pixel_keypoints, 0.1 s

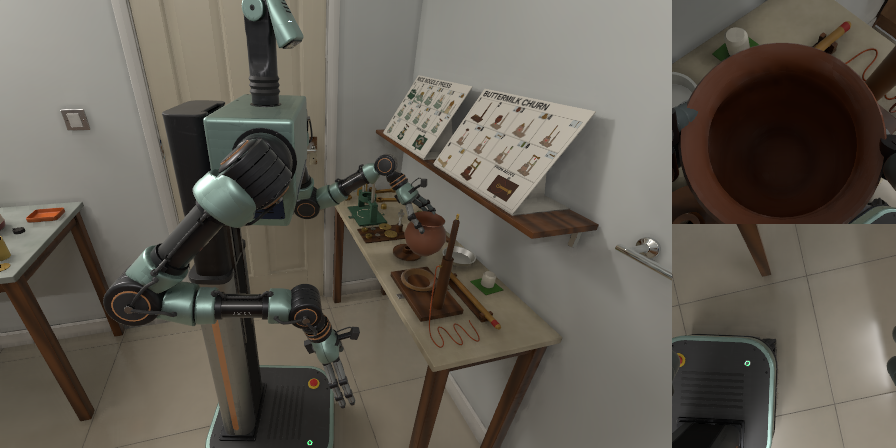R 16 361 817, 35 80 48, 9 48 -87, 126, tips 0 -75 146, 12 74 147, -12 74 147. L 303 -7 1121, 57 82 4, -52 40 -75, 97, tips 0 56 146, 12 -55 147, -12 -62 147. Base. Camera 758, 3 -88 -48

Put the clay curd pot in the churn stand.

R488672500503683500509760500t500500500i500500500m500500500 L568472505579526505594510488t500464497i500533497m500533500 B500500500
